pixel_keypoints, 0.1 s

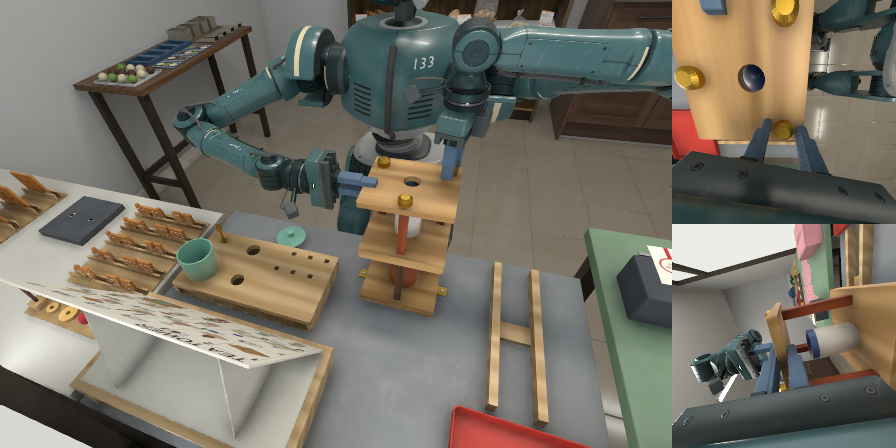R 65 -70 644, 94 18 -29, 8 72 69, 12. L 214 -106 633, 7 71 70, 53 -62 58, 35. Base. Camera 1418, -7 -72 -69

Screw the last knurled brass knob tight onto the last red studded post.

R475430500533437506534449494 L626320500611400505617426494 B500500500
